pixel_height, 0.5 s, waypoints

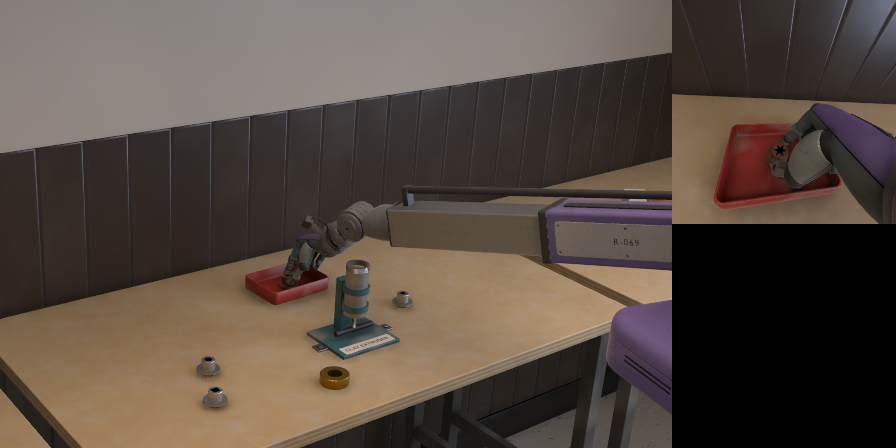R -49 957 2083, -49 87 -12, -23 0 97, 3, tips 16 30 122, 16 64 123, 7 32 70, -8 29 64, -18 31 56. Base. Camera 986, 2 37 93, 100 -5 0

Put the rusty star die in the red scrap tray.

R288276028500500500506t500494500i500506501m500500502r500500501l501500501 B500500500
